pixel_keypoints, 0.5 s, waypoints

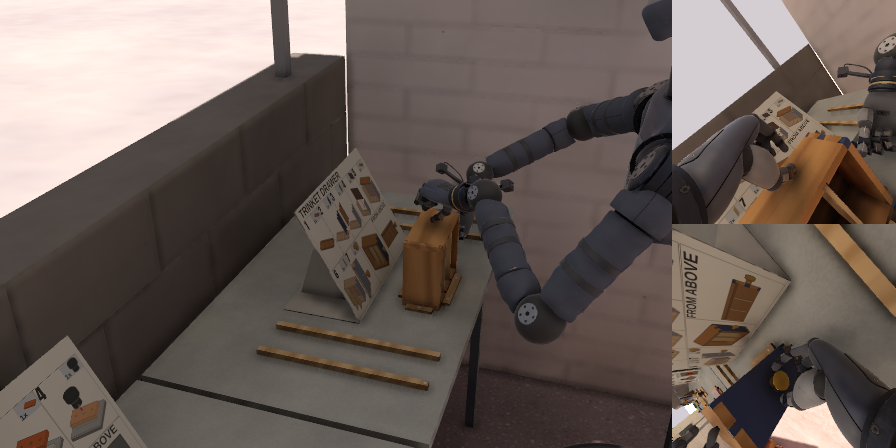R 279 25 1861, -36 43 -83, -29 79 54, 12, tips -2 28 124, 32 65 126, 7 45 67, -10 41 61, -21 40 54. L 226 -29 1732, -26 59 76, 50 76 -42, 10, tips 15 -29 124, 15 -64 125, 6 -44 74, -10 -40 66, -21 -39 59. Base. Camera 946, -3 -89 -45

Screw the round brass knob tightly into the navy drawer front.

R616484500607509502604518499t515515499i492484496m500500501r500500501l500500500 L610438502597495500587475503t500513503i500499500m500500500r500500500l500500500 B500500500
